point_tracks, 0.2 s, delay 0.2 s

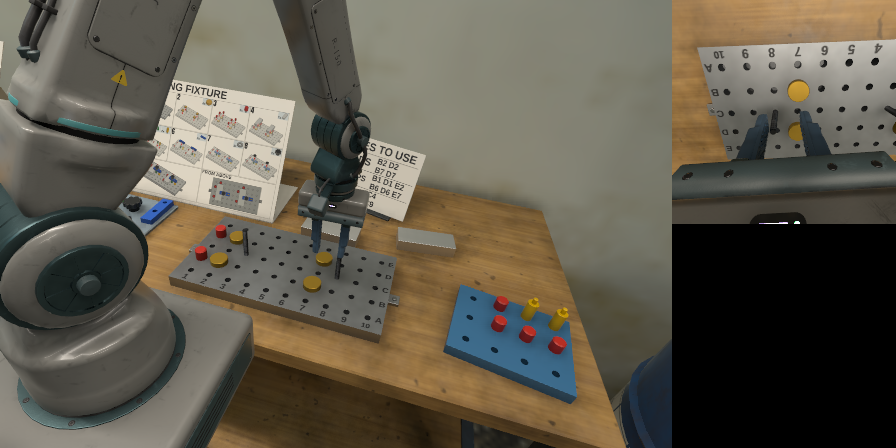R -13 43 676, -9 80 59, -97 -20 12, 36. Base. Camera 552, 9 -81 -58
0: (333.9, 190.1, 0.605)
1: (343.0, 249.5, 0.673)
2: (313.4, 243.3, 0.679)
base: (0.000, 0.000, 0.000)

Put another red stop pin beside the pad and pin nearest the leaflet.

0: (397.5, 200.3, 0.589)
1: (400.6, 260.1, 0.656)
2: (369.6, 253.9, 0.662)
